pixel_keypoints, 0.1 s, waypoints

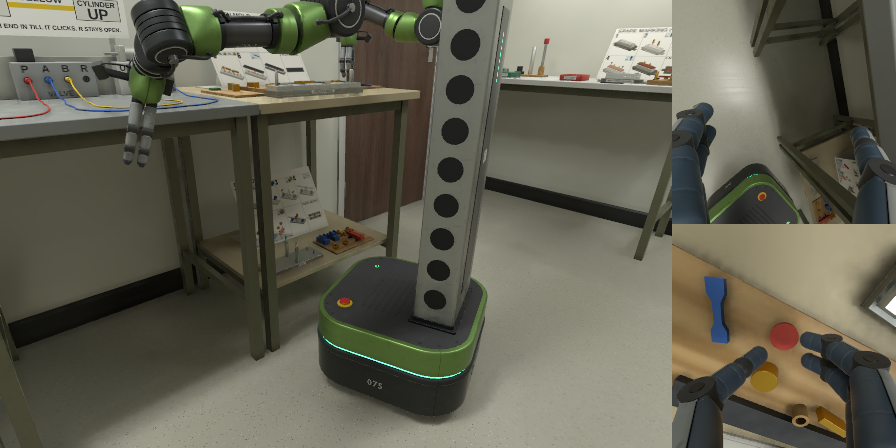R 46 -559 1501, -1 92 40, -26 38 -89, 31, tips 0 -25 146, 12 24 146, -12 24 147. L -383 -165 778, -42 77 48, -35 -63 69, 126, tips 0 75 145, 12 -74 147, -12 -74 147. Base. Camera 974, 1 -92 -39

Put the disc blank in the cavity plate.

R512224503513276506510278500t500500500i500500500m500500500 L312282499299344499300399499 B501500500
